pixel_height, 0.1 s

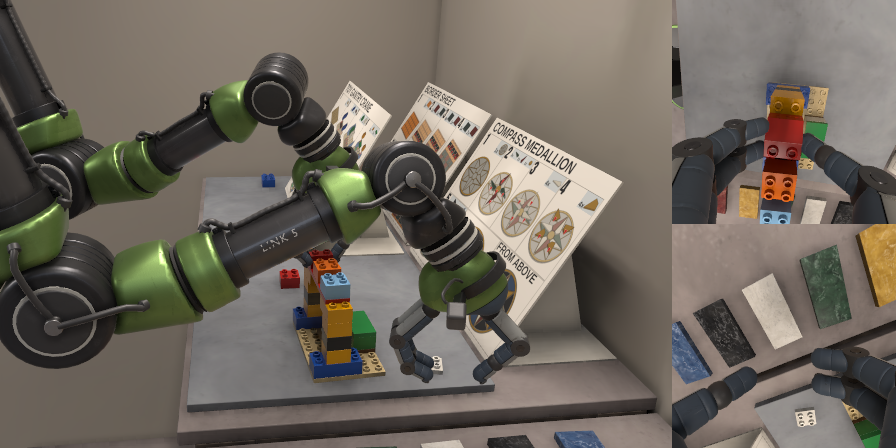R 140 406 629, 0 100 0, -99 0 16, 42, tips 0 -30 129, 12 29 130, -12 29 130. L -10 356 857, -4 100 -1, 97 4 23, 25, tips 0 21 144, 12 -21 146, -12 -21 146. Base. Camera 495, 1 34 94, 100 -3 0

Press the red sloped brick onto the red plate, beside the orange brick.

R451377089500500500499t500500499i500500500m500500500 L320252137500500500485t500470485i500525490m500527488 B500500500
